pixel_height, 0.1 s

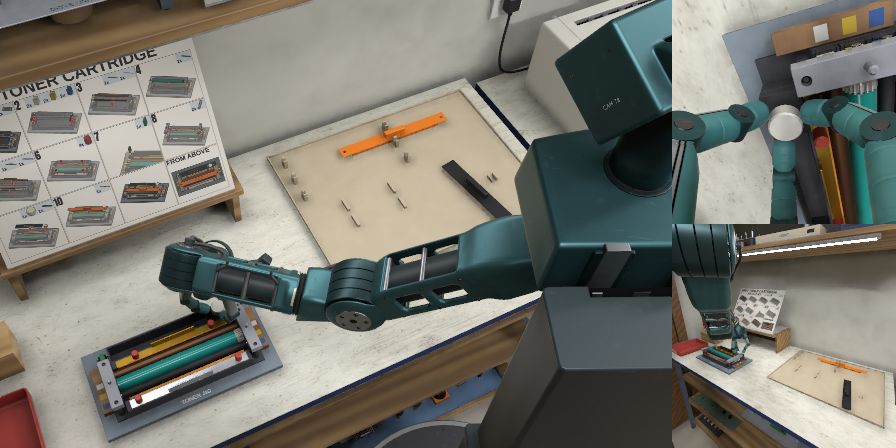R -185 1186 693, -1 100 1, -32 1 -95, 27, tips 0 -22 152, 20 11 152, -18 10 152. Base. Camera 1252, 2 80 60, 100 -3 0

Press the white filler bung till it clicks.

R215301076500500500499t500501500i499500500m500500500 B500500500
